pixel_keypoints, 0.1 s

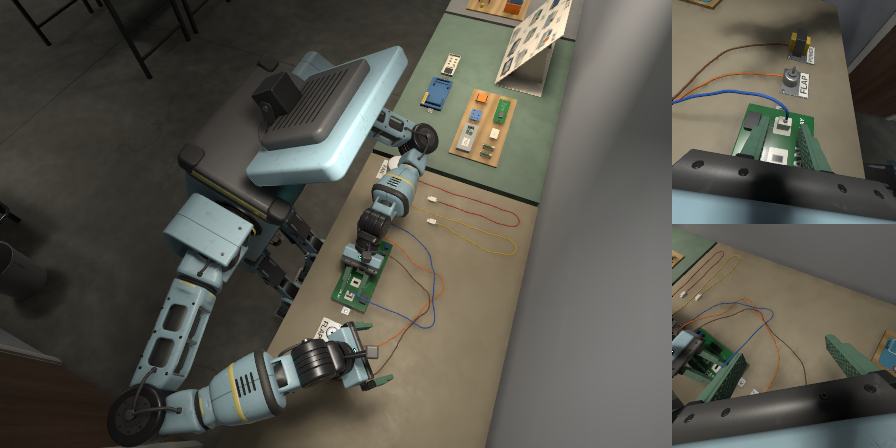R 93 293 833, 65 16 74, 33 82 -47, 110. L 47 189 1068, -30 92 25, -91 -36 22, 40. Base. Camera 1081, -3 -49 -87

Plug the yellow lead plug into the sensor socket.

R506697501 L531526490509576492527588495 B500500500
